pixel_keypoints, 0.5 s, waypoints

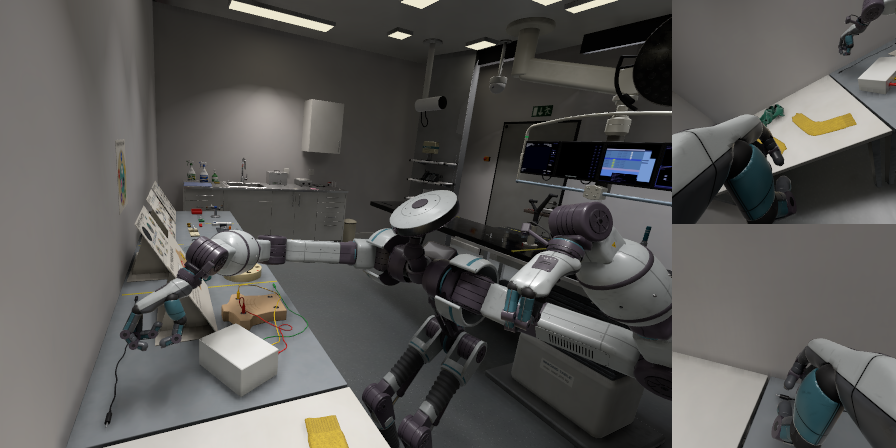R -429 295 795, 6 98 -19, -92 -2 -39, 10, tips 24 37 133, 26 79 136, 8 54 93. L 376 215 690, -9 97 22, 79 -6 61, 9, tips 24 -37 133, 26 -79 135, 8 -54 93. Base. Camera 663, 9 -97 -22

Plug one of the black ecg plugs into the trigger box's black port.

R285670520288746521274749522 L694573500 B500500500
